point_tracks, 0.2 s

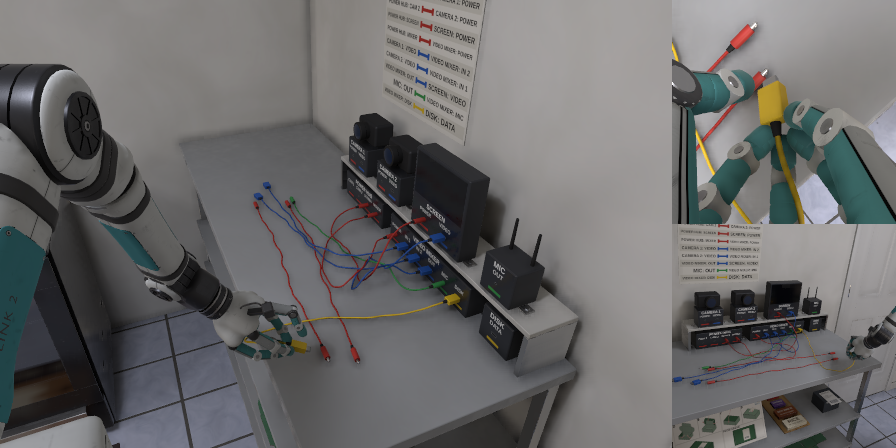R -99 226 912, 66 57 49, -74 63 26, 26, tips 0 -44 147, 14 -5 151, 7 7 147, -6 8 148, -13 -4 150. Base. Camera 755, 0 -85 -53
0: (233.5, 312.5, 0.853)
1: (291.0, 336.4, 0.906)
2: (273.5, 350.4, 0.918)
3: (0.000, -0.044, 0.147)
4: (0.014, -0.005, 0.151)
5: (0.007, 0.007, 0.147)
6: (-0.006, 0.008, 0.148)
7: (-0.013, -0.004, 0.150)
base: (0.000, 0.000, 0.000)

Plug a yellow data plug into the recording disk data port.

0: (241.5, 303.4, 0.869)
1: (297.7, 323.7, 0.926)
2: (282.4, 336.9, 0.938)
4: (0.004, -0.004, 0.146)
5: (0.005, 0.007, 0.146)
6: (-0.004, 0.006, 0.146)
7: (-0.005, -0.003, 0.146)
